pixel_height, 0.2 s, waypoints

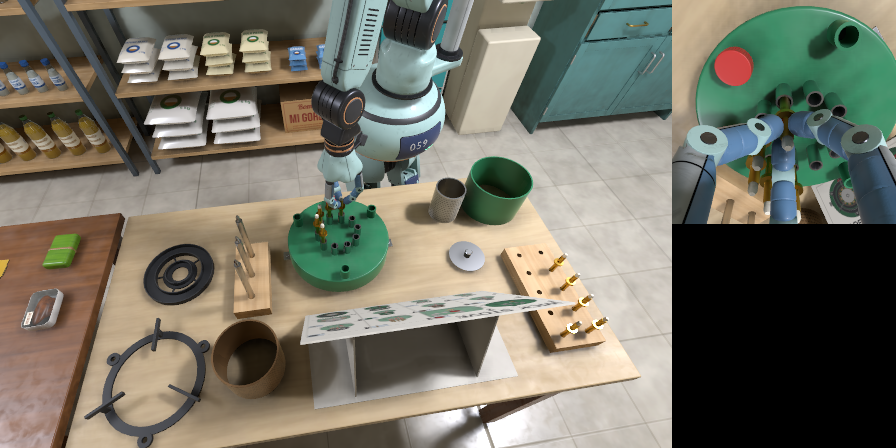R 4 621 547, 2 100 -3, 44 -4 -90, 8, tips 0 -9 146, 11 6 147, -12 6 147. Base. Camera 766, -1 80 61, 100 1 0

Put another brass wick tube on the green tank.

R340194158500500500518t500488500i509506500m491506500 B500500500
